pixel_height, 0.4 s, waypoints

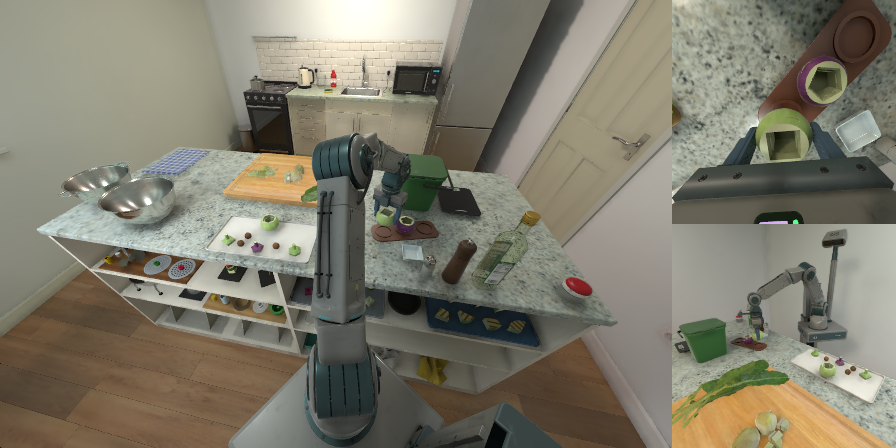R 193 555 659, 0 100 -1, 78 -1 -63, 73. Base. Head -45 42. Camera 638, 0 67 74, 100 0 0

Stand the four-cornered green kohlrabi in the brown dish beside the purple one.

R385218074500500500492 B500500500
